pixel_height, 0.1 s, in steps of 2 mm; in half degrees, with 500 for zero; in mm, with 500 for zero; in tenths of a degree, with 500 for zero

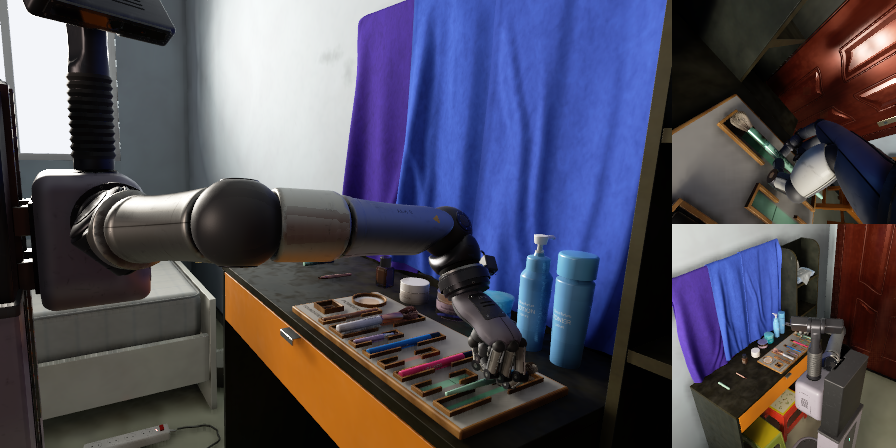R 207 288 517, 0 100 0, 45 0 -89, 0, tips 15 30 90, 16 47 91, 5 37 54, -8 36 48. Base. Camera 1061, 1 18 98, 100 -3 0

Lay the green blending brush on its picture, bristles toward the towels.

R492390382500502500500t500503498i501496498r500500500
